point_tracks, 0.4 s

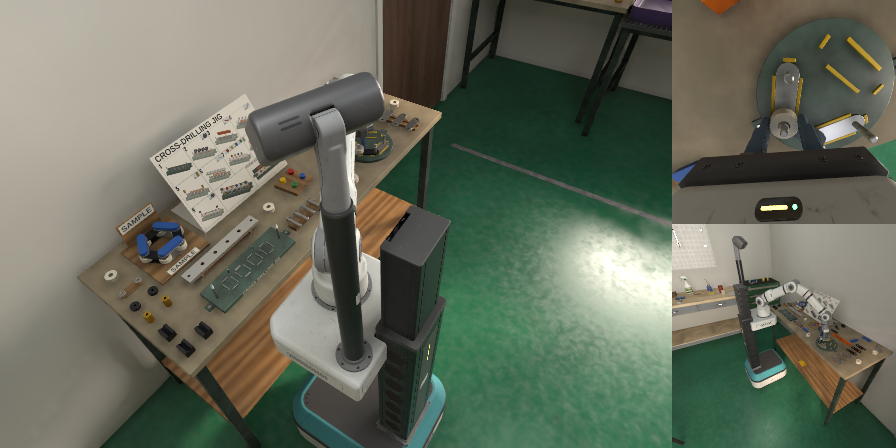R 85 -287 1716, 8 66 75, 84 -45 30, 38. Base. Camera 1136, -8 -66 -75
0: (355.9, 121.2, 1.627)
1: (351.0, 150.5, 1.708)
2: (363.7, 144.4, 1.725)
base: (0.000, 0.000, 0.000)

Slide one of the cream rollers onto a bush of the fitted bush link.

0: (355.9, 121.5, 1.628)
1: (349.8, 151.3, 1.707)
2: (364.9, 144.0, 1.728)
